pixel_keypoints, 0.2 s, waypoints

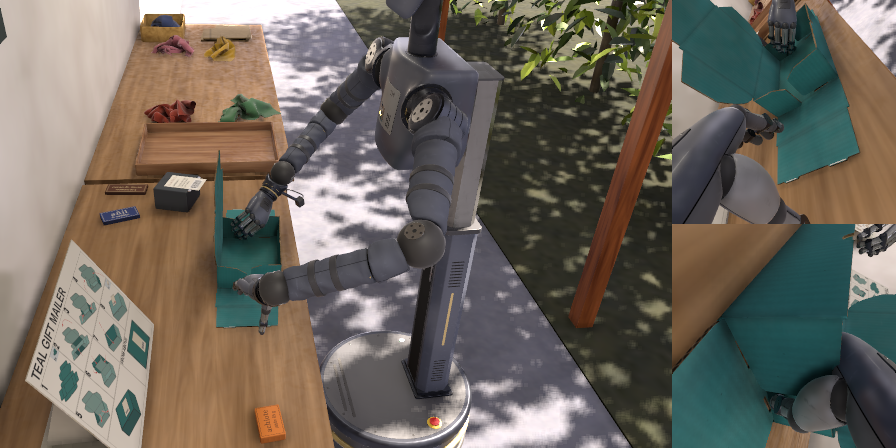R -283 30 1891, -74 61 29, 11 53 -84, 0, tips 14 41 123, 21 54 125, 4 53 125, -13 51 122, -27 50 109. L -188 203 1504, -25 73 63, 30 68 -67, 96, tips 15 12 123, 21 -106 124, 4 -107 125, -12 -107 122, -28 -104 102. Base. Camera 1062, 5 -85 -53

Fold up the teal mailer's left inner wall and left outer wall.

R433481505405515505405520505t503518493i500490496m501496498r501498499l501499500 L428575500426654498415604497t500500500i500500500m500500500r500500500l500500500
